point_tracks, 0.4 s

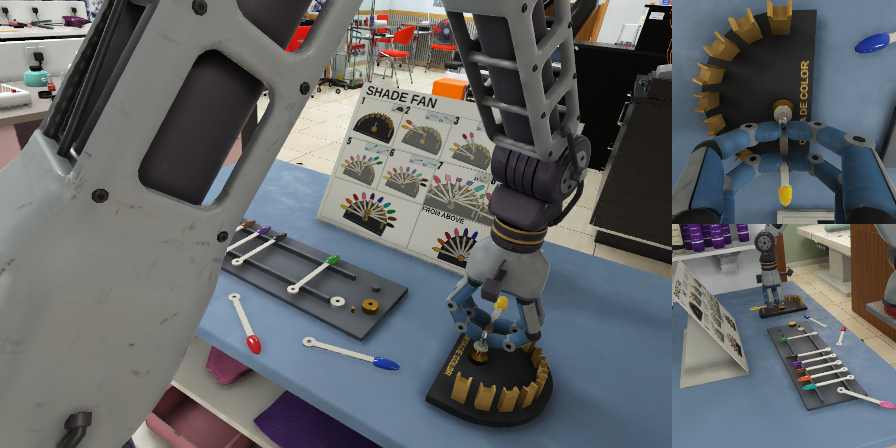R 206 151 599, -6 88 48, -84 -30 44, 4, tips 18 -10 130, 18 10 130, -18 10 130, -18 -10 130. Base. Camera 437, 6 -88 -48
0: (508.0, 260.2, 0.541)
1: (494.6, 337.3, 0.594)
2: (477.4, 330.1, 0.604)
3: (0.018, -0.010, 0.130)
4: (0.018, 0.010, 0.130)
5: (-0.018, 0.010, 0.130)
6: (-0.018, -0.010, 0.130)
base: (0.000, 0.000, 0.000)

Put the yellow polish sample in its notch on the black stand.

0: (506.0, 266.5, 0.546)
1: (491.6, 341.9, 0.599)
2: (477.2, 335.8, 0.608)
3: (0.018, 0.002, 0.122)
4: (0.018, -0.009, 0.116)
5: (-0.018, -0.010, 0.117)
6: (-0.018, 0.009, 0.117)
